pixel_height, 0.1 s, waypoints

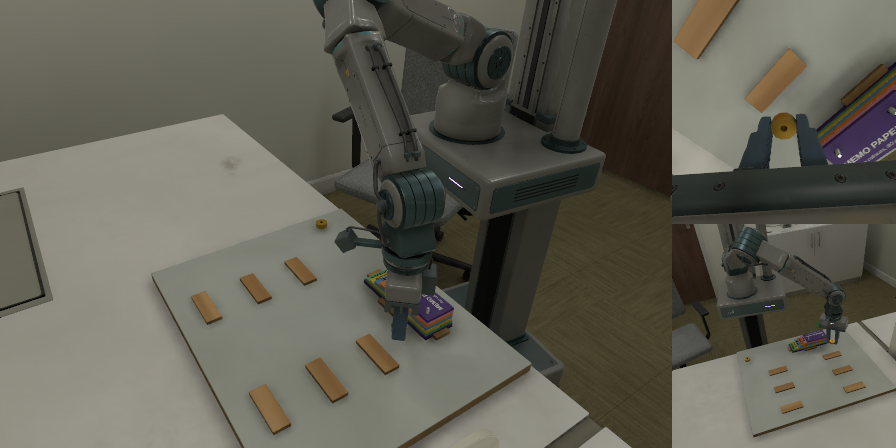R 96 564 573, -1 100 0, 16 1 99, 23. Base. Camera 645, 0 55 83, 100 0 0

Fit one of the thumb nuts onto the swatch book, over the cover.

R408312087500429500489 B500500500
